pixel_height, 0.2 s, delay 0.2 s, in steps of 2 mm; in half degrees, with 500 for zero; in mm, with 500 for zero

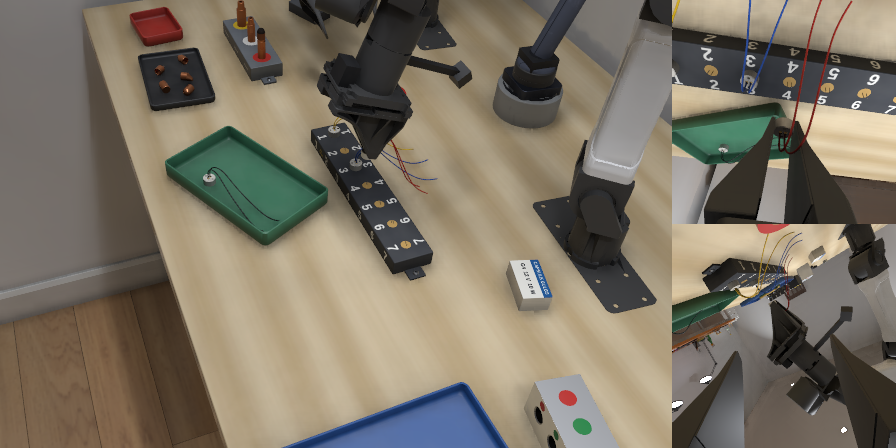R 45 550 988, 25 28 -93, 94 -30 16, 75. L 72 584 736, -33 94 -11, 32 0 -95, 16. Camera 1450, 3 70 71, 100 -4 0

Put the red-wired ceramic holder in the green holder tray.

R349022450 L334125449500537503497
